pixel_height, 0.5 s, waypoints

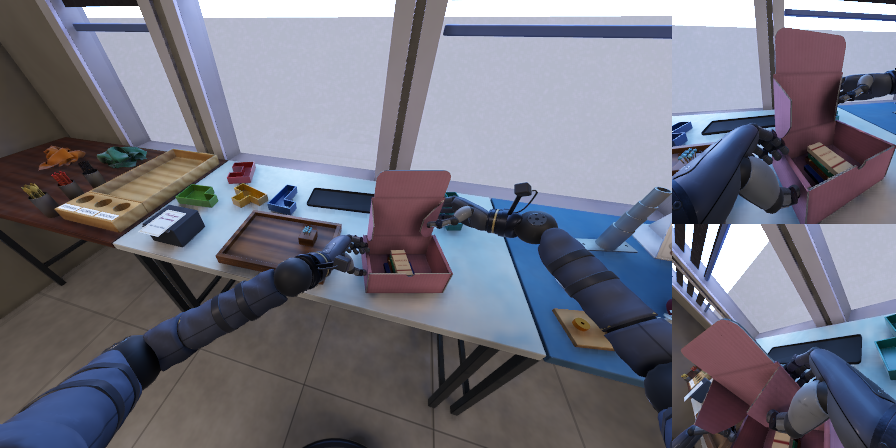R 246 394 488, -94 34 0, -1 0 100, 46, tips 16 15 124, 21 76 126, 4 76 126, -13 77 122, -27 79 109. L 71 472 402, 67 72 16, -11 32 -94, 45, tips 14 -17 124, 21 -78 125, 4 -77 125, -13 -77 121, -27 -79 109. Base. Head 4 41. Camera 556, 0 65 76, 100 0 0

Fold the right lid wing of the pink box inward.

R427215162500502500493t500500500i500492500m500492500r500492500l500493500 L362261079498498501485t504499499i498508499m500501500r500500500l500500500 E500500
